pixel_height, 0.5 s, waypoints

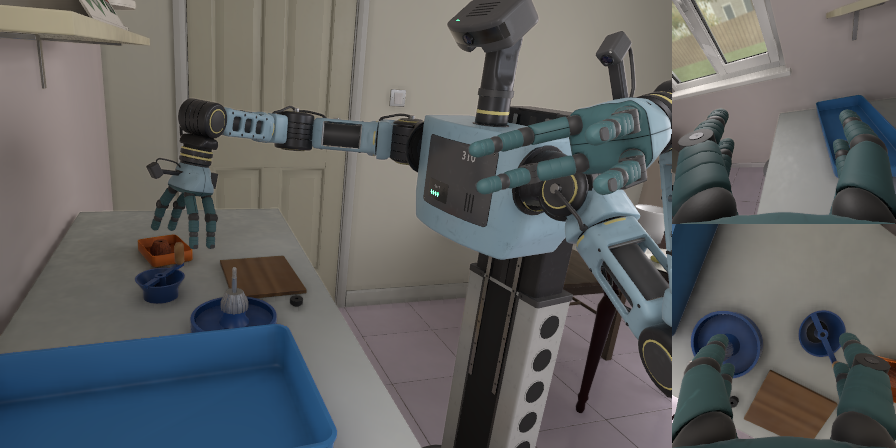R -273 332 895, -15 97 -18, -75 1 66, 112, tips 18 -67 131, 19 66 131, -19 66 131, -19 -66 131. L 178 71 418, -87 22 -43, -37 26 89, 112, tips 19 66 131, 19 -66 131, -19 -66 131, -19 66 131. Base. Camera 495, 2 31 95, 100 -7 0

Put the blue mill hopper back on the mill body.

R155238129492494507500t500500500i500501500m500500500r500500500 L535162424500500500500 B500500500
